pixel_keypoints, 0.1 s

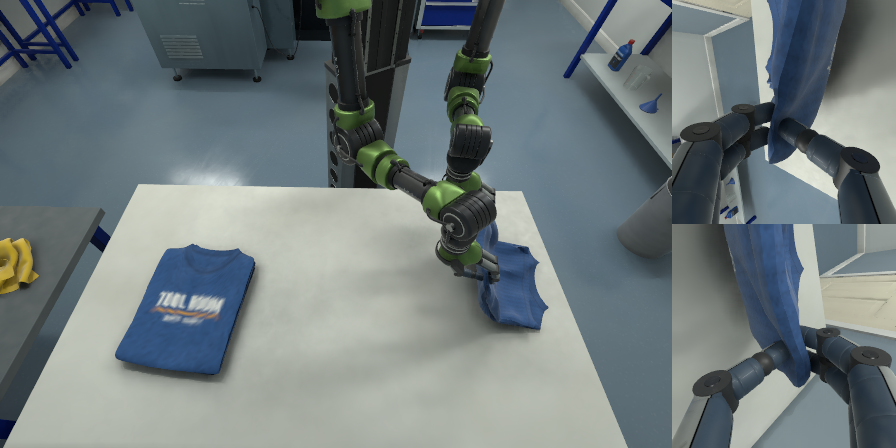R 342 123 758, 67 54 51, 71 -24 -66, 3, tips 0 -3 144, 12 16 147, -12 18 146. L 394 -38 874, 66 57 49, -72 27 64, 2, tips 0 4 142, 12 -13 147, -12 -16 146. Base. Camera 1677, 0 -58 -81

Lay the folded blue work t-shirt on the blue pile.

R620527484645570472651568477t500515492i500483493m500487495 L628427483649472473654470478t500488494i500516493m500512495 B500500500
